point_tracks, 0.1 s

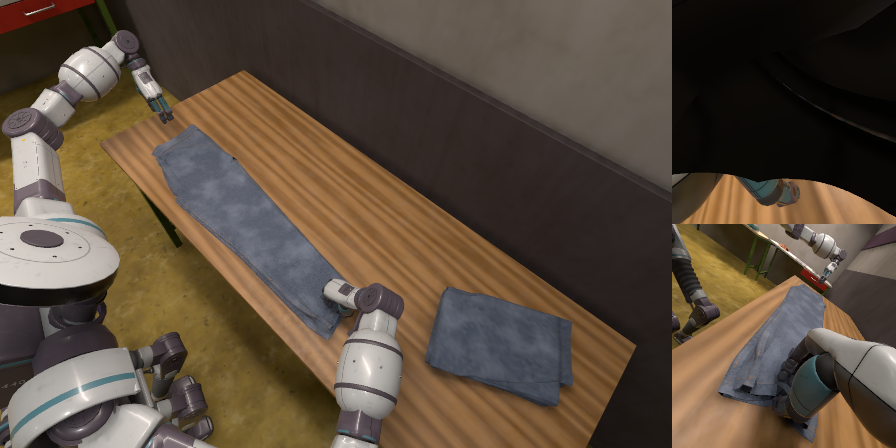R 0 252 1134, -7 52 85, -71 -63 32, 25, tips 21 31 153, 30 76 154, 6 76 154. L -698 -439 1469, -2 56 83, -71 -59 38, 68, tips 22 -14 153, 30 -102 155, 6 -103 155. Base. Camera 1102, 3 -56 -83
0: (338.3, 291.2, 1.032)
1: (340.3, 310.8, 1.127)
2: (329.9, 300.5, 1.141)
3: (0.021, 0.031, 0.153)
4: (0.030, 0.076, 0.154)
5: (0.006, 0.076, 0.154)
10: (146.1, 85.7, 1.369)
11: (152.3, 106.7, 1.486)
12: (164.3, 117.3, 1.452)
13: (0.022, -0.014, 0.153)
14: (0.030, -0.102, 0.155)
15: (0.006, -0.103, 0.155)
base: (0.000, 0.000, 0.000)

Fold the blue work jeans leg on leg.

0: (338.0, 291.7, 1.035)
1: (338.9, 310.1, 1.132)
2: (330.7, 302.0, 1.143)
3: (0.021, 0.037, 0.153)
4: (0.030, 0.072, 0.155)
5: (0.006, 0.072, 0.155)
10: (146.2, 85.7, 1.369)
11: (152.4, 106.6, 1.486)
12: (164.4, 117.3, 1.452)
13: (0.021, -0.014, 0.153)
15: (0.006, -0.102, 0.154)
